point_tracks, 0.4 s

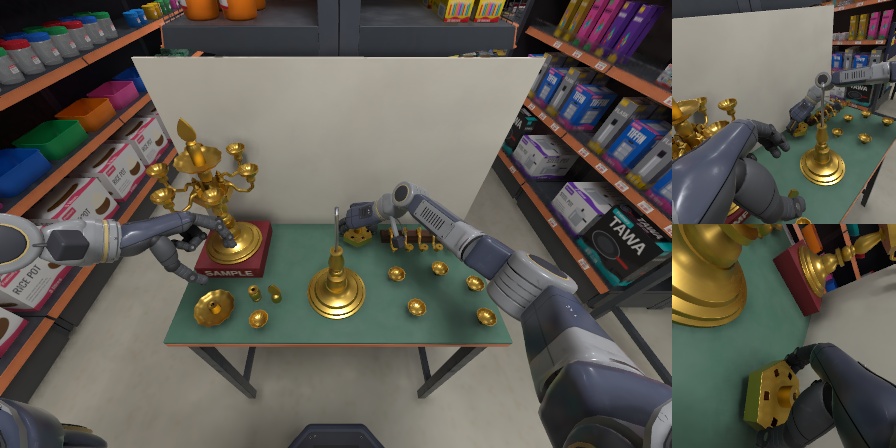R 67 23 834, 1 35 94, -100 -1 1, 80, tips 17 -1 124, 24 95 126, 7 94 126, -10 40 59, -21 40 53. L -210 61 463, 52 62 58, -40 78 -48, 58, tips 15 -10 125, 24 -83 125, 6 -83 125, -9 -40 66, -21 -39 60. Base. Head 0 47. Camera 672, 0 -68 -73
0: (359.5, 215.7, 0.722)
1: (372.6, 230.5, 0.834)
2: (340.4, 230.2, 0.835)
3: (0.017, -0.001, 0.124)
4: (0.024, 0.095, 0.126)
5: (0.007, 0.094, 0.126)
6: (-0.010, 0.040, 0.059)
7: (-0.021, 0.040, 0.053)
10: (149.3, 213.5, 0.394)
11: (199.0, 278.1, 0.445)
12: (227.0, 239.9, 0.482)
13: (0.015, -0.010, 0.125)
14: (0.024, -0.083, 0.125)
15: (0.006, -0.083, 0.125)
16: (-0.009, -0.040, 0.066)
17: (-0.021, -0.039, 0.060)
base: (0.000, 0.000, 0.000)
head: (-0.001, 0.819)

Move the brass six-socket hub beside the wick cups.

0: (377.6, 217.6, 0.637)
1: (389.9, 236.1, 0.743)
2: (359.4, 231.7, 0.754)
3: (0.015, 0.035, 0.121)
4: (0.023, 0.077, 0.126)
5: (0.006, 0.077, 0.124)
6: (-0.011, 0.042, 0.056)
7: (-0.021, 0.041, 0.051)
10: (148.4, 213.9, 0.392)
11: (198.4, 279.0, 0.442)
12: (226.8, 240.4, 0.480)
